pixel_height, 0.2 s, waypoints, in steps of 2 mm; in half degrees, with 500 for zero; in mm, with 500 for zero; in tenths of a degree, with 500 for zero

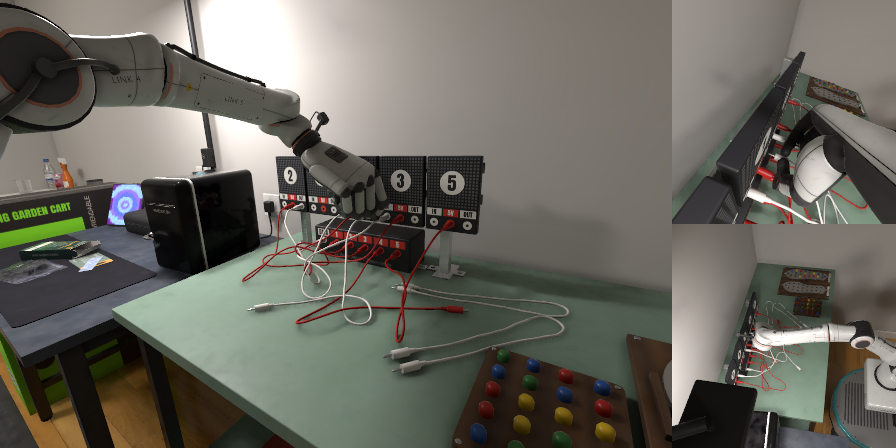R 50 196 703, 18 94 28, 80 3 -61, 0, tips 24 53 155, 26 79 157, 9 63 91, -14 61 81, -31 59 73. Base. Camera 1097, -2 28 96, 100 6 0

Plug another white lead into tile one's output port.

R362218451t500504498i501495498m500500500r500501499l500500501 B500500500
